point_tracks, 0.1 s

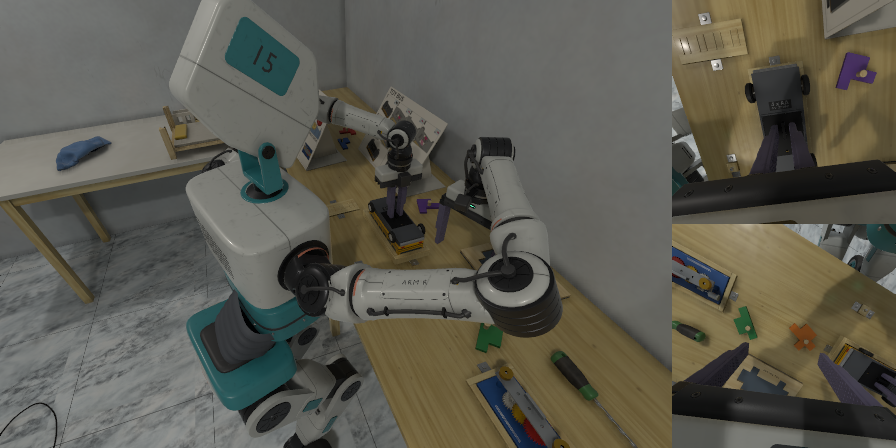R 300 68 785, 4 76 65, -61 -49 62, 128. L 186 -37 1051, 4 76 64, 95 -24 22, 20. Base. Camera 1506, -5 -76 -65
0: (474.2, 212.1, 0.708)
1: (491.1, 270.4, 0.739)
2: (437.5, 235.9, 0.831)
10: (397.1, 178.8, 0.974)
11: (399.9, 209.7, 1.056)
12: (388.4, 212.7, 1.047)
base: (0.000, 0.000, 0.000)

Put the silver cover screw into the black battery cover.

0: (474.0, 212.0, 0.708)
1: (491.0, 270.3, 0.739)
2: (437.4, 235.8, 0.831)
10: (397.2, 177.0, 0.970)
11: (400.1, 208.2, 1.052)
12: (388.5, 211.2, 1.043)
